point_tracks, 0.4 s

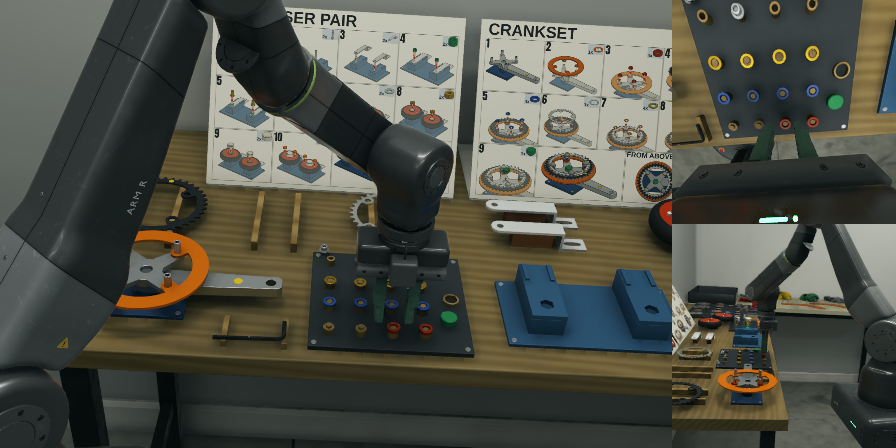R 76 115 1058, -6 82 57, 100 5 2, 28. Base. Camera 737, 5 -82 -57
0: (402.7, 236.8, 0.989)
1: (374.8, 309.9, 1.057)
2: (411.4, 311.7, 1.058)
base: (0.000, 0.000, 0.000)

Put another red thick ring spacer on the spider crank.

0: (402.8, 244.1, 0.995)
1: (375.0, 316.3, 1.063)
2: (411.4, 318.1, 1.065)
